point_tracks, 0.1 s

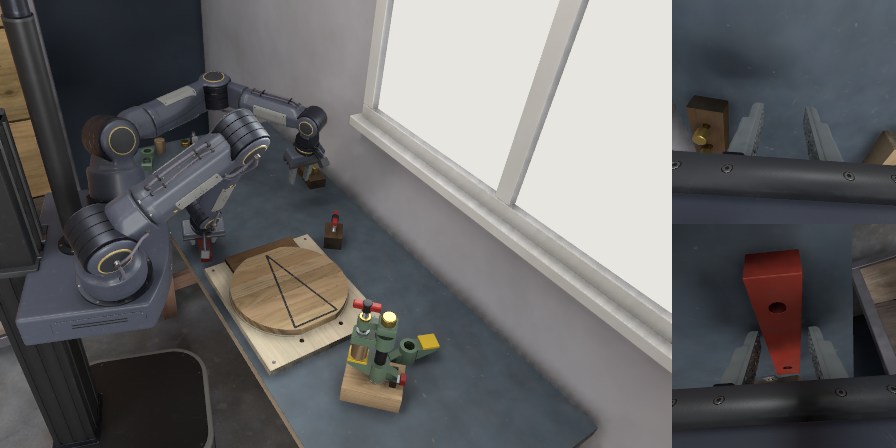R -380 43 1522, -24 34 91, -95 12 -29, 45. L -113 -141 1630, -21 63 75, -85 26 -46, 38. Base. Camera 1020, 9 -78 -61
0: (202.5, 224.1, 1.413)
1: (213.7, 236.8, 1.531)
2: (190.3, 239.7, 1.512)
10: (304.6, 148.1, 1.541)
11: (289.6, 179.0, 1.617)
12: (306.1, 174.8, 1.644)
base: (0.000, 0.000, 0.000)

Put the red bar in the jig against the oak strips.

0: (202.4, 224.1, 1.412)
1: (206.5, 237.7, 1.525)
2: (197.4, 238.8, 1.518)
10: (306.3, 145.3, 1.552)
11: (291.4, 173.4, 1.637)
12: (309.0, 170.6, 1.658)
